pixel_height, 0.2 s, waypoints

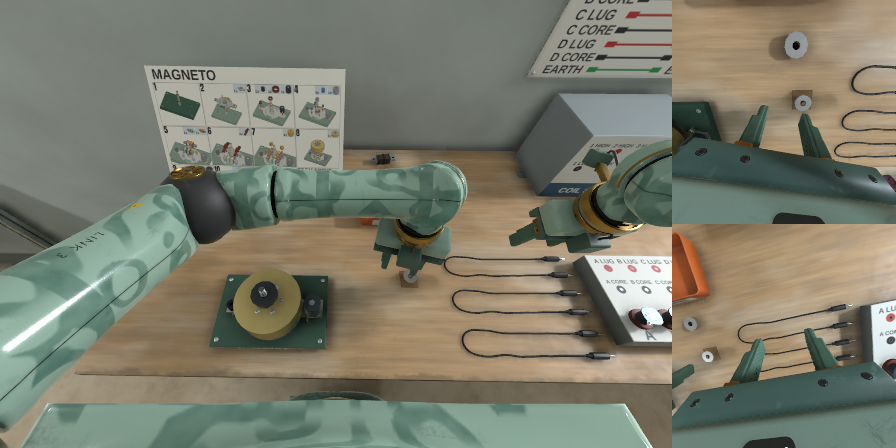R 356 414 254, 0 97 26, 100 0 0, 56. L 121 468 230, 0 100 1, 97 0 -26, 44. Base. Head 0 55. Camera 538, 0 82 57, 100 0 0

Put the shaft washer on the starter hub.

R536239122500501499500 L413269053499501499500 B500500500
